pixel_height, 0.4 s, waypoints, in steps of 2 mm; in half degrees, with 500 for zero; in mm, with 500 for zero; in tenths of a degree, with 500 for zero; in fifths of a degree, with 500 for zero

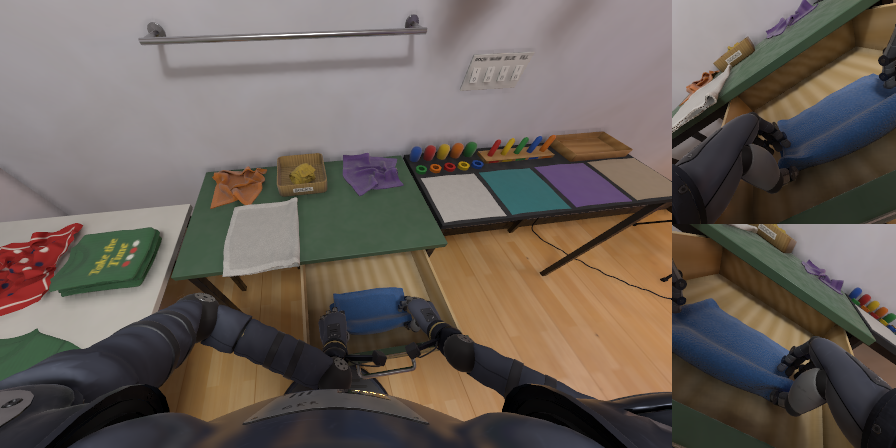R 217 737 205, -16 98 13, -15 -15 98, 31, tips 15 24 125, 21 69 126, 4 70 126, -13 70 123, -29 72 111. L 19 737 173, 12 98 17, 14 16 -98, 31, tips 15 -24 124, 21 -68 126, 4 -71 125, -13 -71 123, -28 -73 110. Base. Head 0 52. Camera 1458, 0 79 62, 100 0 0

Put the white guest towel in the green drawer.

R404316362500500500512t500495499i500506499m500506499r501506499l501506499 L341327362500500500512t500506500i500493499m501494500r501495499l501495499 B500500500 E501500
